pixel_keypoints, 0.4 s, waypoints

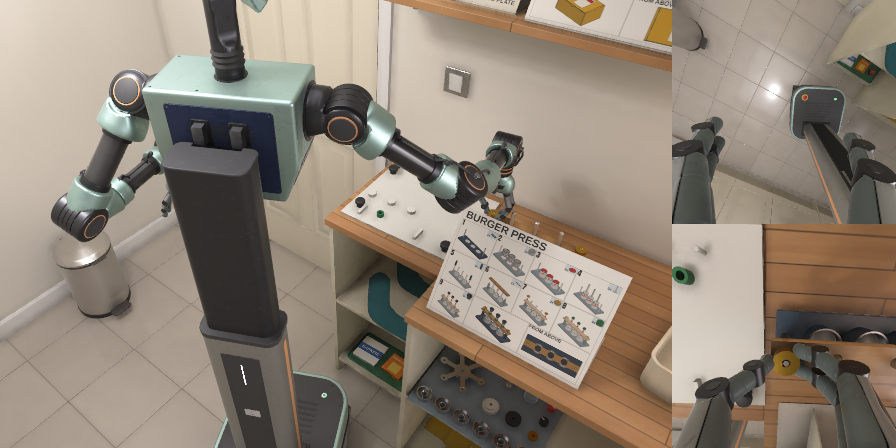R 469 -37 1674, 3 74 67, 84 34 -42, 19, tips 0 -18 145, 12 18 146, -12 19 146. L -440 -32 1678, 3 75 66, 98 12 -18, 126, tips 0 75 145, 12 -74 147, -12 -74 147. Base. Camera 1203, -3 -75 -66

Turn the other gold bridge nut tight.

R661432499652478498659482501t500528486i500477490m500476490 L345435500 B500500500
